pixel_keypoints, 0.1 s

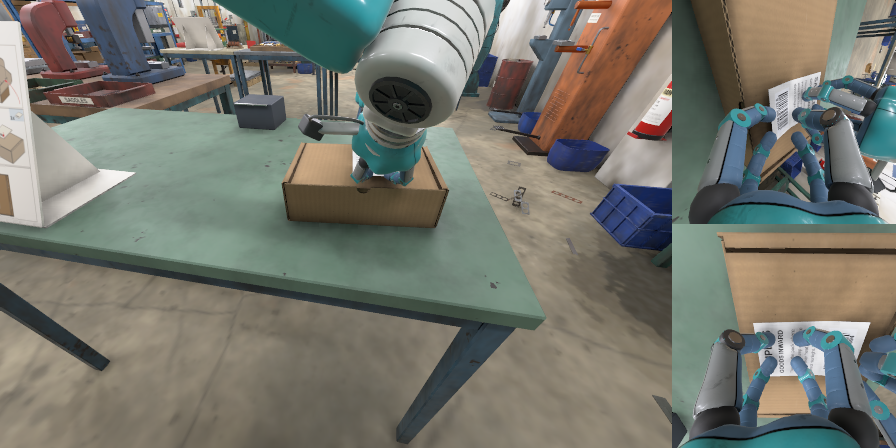R 75 -134 449, 2 76 65, -76 44 -49, 29, tips 0 -22 121, 22 0 121, 0 20 121, -20 0 121. L 65 -92 373, 5 8 100, -66 -74 9, 29, tips 0 21 123, 21 0 123, 0 -21 123, -21 0 123. Base. Head 0 40. Camera 271, 0 -77 -64

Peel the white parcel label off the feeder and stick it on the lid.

R546288519549392517529406507t500497502i502500501m500504502r495500502 L558355472530393482554432480t500501500i502500500m500499500r498500500 B500500500
